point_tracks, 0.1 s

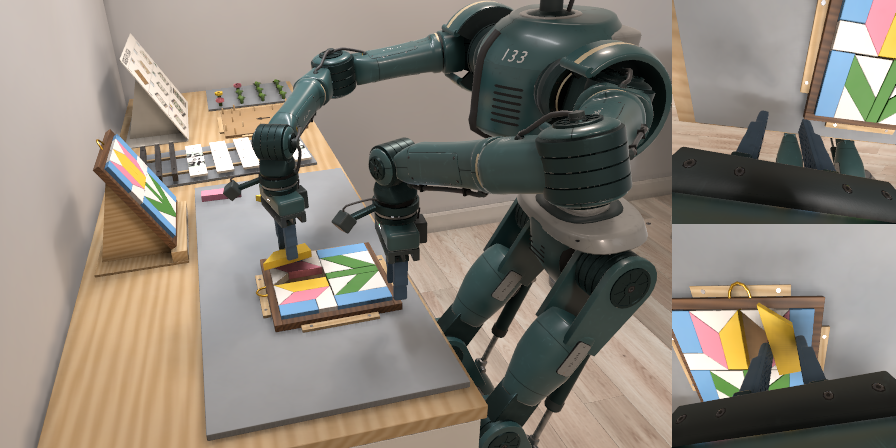R -89 45 1149, 8 88 46, -42 -39 82, 30. L 97 95 985, 6 88 48, -13 -47 88, 39. Base. Camera 645, -6 -88 -47
0: (279.4, 188.4, 1.094)
1: (291.8, 253.1, 1.129)
2: (282.2, 241.6, 1.170)
10: (394.9, 215.8, 0.928)
11: (391.9, 272.4, 1.011)
12: (399.8, 292.9, 0.959)
base: (0.000, 0.000, 0.000)

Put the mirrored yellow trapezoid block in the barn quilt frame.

0: (289.6, 197.3, 1.070)
1: (297.8, 259.6, 1.117)
2: (295.6, 254.4, 1.134)
10: (394.7, 215.7, 0.928)
11: (391.7, 272.4, 1.011)
12: (399.6, 292.8, 0.959)
